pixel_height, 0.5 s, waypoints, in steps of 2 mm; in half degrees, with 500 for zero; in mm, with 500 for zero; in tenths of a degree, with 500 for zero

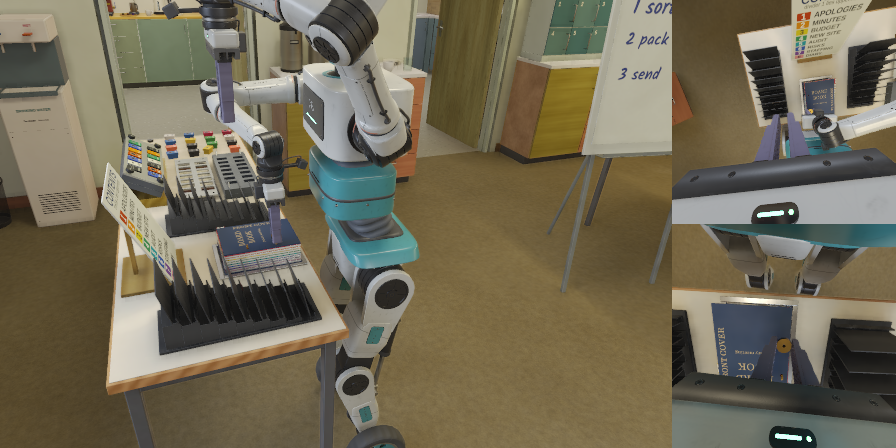R -147 646 1091, 4 100 1, 26 0 -97, 26. L -214 273 939, 0 100 0, -35 0 94, 14. Base. Camera 1540, 1 49 87, 100 -3 0

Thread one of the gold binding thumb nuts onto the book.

R275236445500500500475 L227114633500500500500 B500500500
